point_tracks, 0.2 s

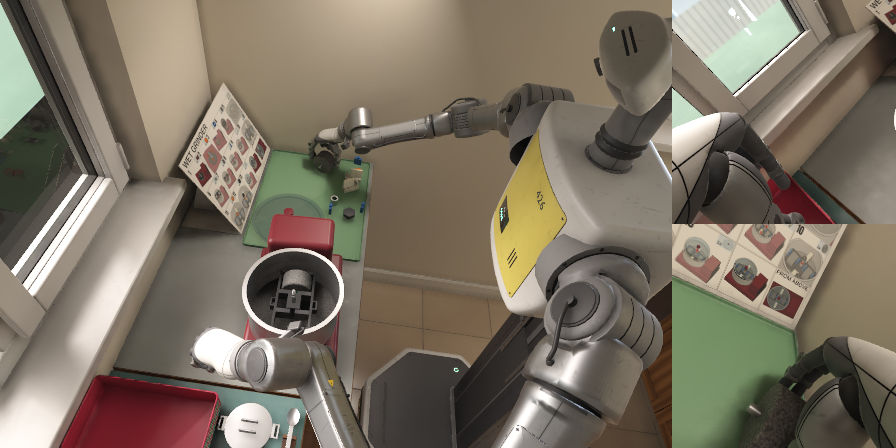R -41 -231 1579, -8 64 76, -87 -42 26, 79, tips 11 4 134, 25 99 136, 7 99 136, -11 44 71. L -224 263 845, -24 57 79, 86 50 -10, 14, tips 15 -29 134, 16 -72 136, 7 -47 80, -11 -43 71. Base. Camera 1101, 8 -65 -76
0: (325.9, 132.0, 1.488)
1: (335.7, 164.0, 1.567)
2: (311.8, 153.5, 1.592)
3: (0.011, 0.004, 0.134)
4: (0.025, 0.099, 0.136)
5: (0.007, 0.099, 0.136)
6: (-0.011, 0.044, 0.071)
10: (220.2, 337.0, 0.751)
11: (225.8, 364.5, 0.844)
12: (210.9, 355.2, 0.847)
13: (0.015, -0.029, 0.134)
14: (0.016, -0.072, 0.136)
15: (0.007, -0.047, 0.080)
16: (-0.011, -0.043, 0.071)
base: (0.000, 0.000, 0.000)

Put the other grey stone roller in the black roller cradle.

0: (325.9, 132.0, 1.488)
1: (333.9, 163.3, 1.568)
2: (313.6, 154.3, 1.590)
3: (0.012, 0.013, 0.135)
4: (0.025, 0.091, 0.136)
5: (0.007, 0.091, 0.136)
10: (220.2, 336.9, 0.751)
11: (225.7, 364.5, 0.844)
12: (210.9, 355.2, 0.847)
14: (0.016, -0.071, 0.135)
